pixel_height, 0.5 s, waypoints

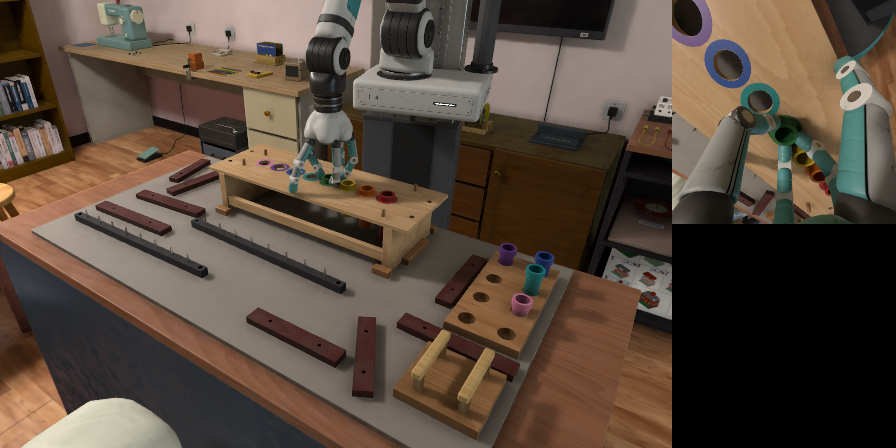R -16 438 968, 0 100 0, 82 0 -57, 26, tips 0 -20 145, 89 -29 145, 12 18 146, -11 18 146, -89 -29 145. Base. Camera 571, 0 50 87, 100 0 0

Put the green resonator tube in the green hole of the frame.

R328174135500500500502t500499500i500500500m500501500r500501500l500500500
